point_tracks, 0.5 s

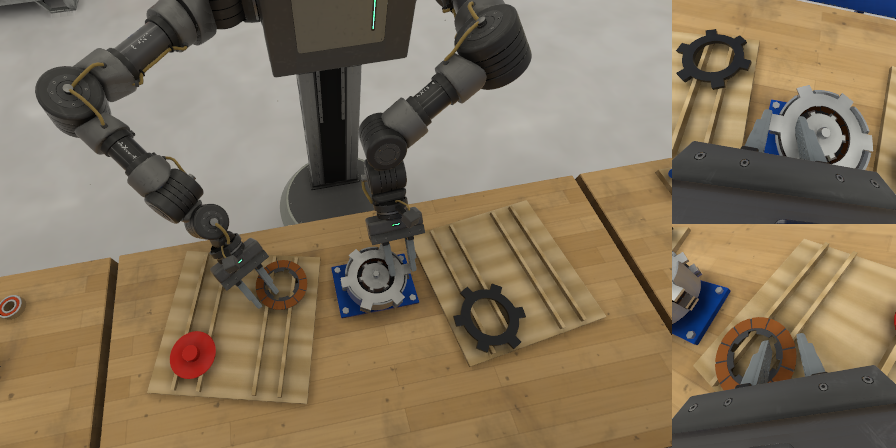R -158 159 829, 49 78 38, -73 61 -32, 36. L 142 93 804, 22 93 30, -97 23 0, 34. Base. Camera 833, -2 -49 -87
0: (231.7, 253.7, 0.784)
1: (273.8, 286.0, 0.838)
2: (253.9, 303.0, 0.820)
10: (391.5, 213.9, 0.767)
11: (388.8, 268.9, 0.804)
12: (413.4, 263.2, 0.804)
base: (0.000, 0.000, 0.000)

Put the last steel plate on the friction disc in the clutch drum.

0: (231.6, 253.9, 0.784)
1: (267.4, 291.5, 0.833)
2: (260.3, 297.6, 0.826)
10: (391.3, 214.0, 0.767)
11: (385.3, 269.8, 0.804)
12: (416.6, 262.4, 0.804)
